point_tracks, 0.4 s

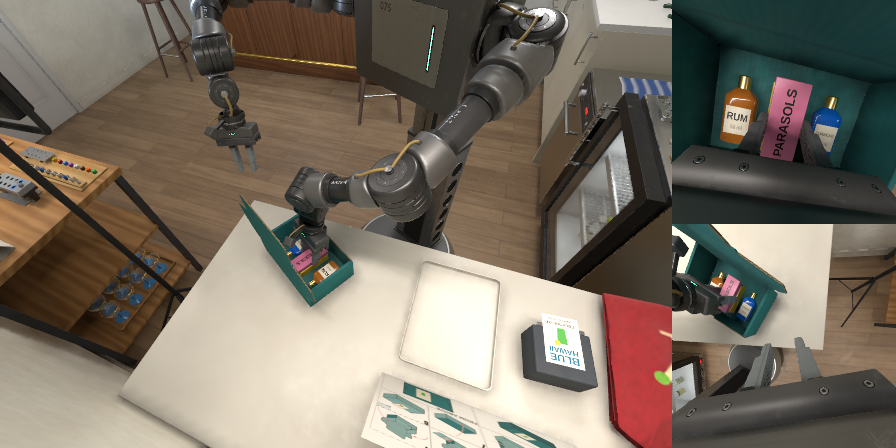R -255 -165 901, 12 80 59, -98 -1 21, 30. L -78 94 944, -9 69 72, -61 -61 51, 44. Base. Camera 852, -8 -59 -80
0: (233.5, 124.6, 0.831)
1: (254.4, 165.3, 0.896)
2: (238.4, 165.9, 0.907)
10: (310.1, 227.2, 0.858)
11: (303.1, 247.4, 0.960)
12: (315.2, 261.3, 0.928)
base: (0.000, 0.000, 0.000)

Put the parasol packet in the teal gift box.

0: (233.5, 124.7, 0.831)
1: (254.4, 165.4, 0.896)
2: (238.5, 165.9, 0.906)
10: (310.1, 227.4, 0.858)
11: (301.6, 245.9, 0.964)
12: (316.6, 263.1, 0.924)
